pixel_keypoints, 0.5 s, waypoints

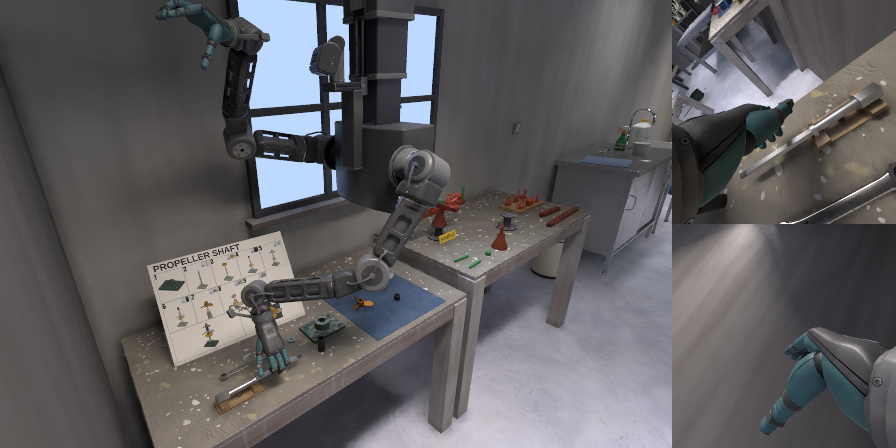R -321 -398 787, -29 82 -48, -36 -56 -74, 96, tips 15 -12 123, 21 106 124, 4 106 125, -13 107 122. L -207 425 1109, -9 85 52, -60 -46 65, 0, tips 64 -96 79, 23 -80 104, 4 -84 111, -13 -78 106. Base. Camera 851, -3 -93 -37

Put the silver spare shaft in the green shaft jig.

R377181500 L433684512431719512434726512t500500500i500500500m500500500r500499501 B500500500
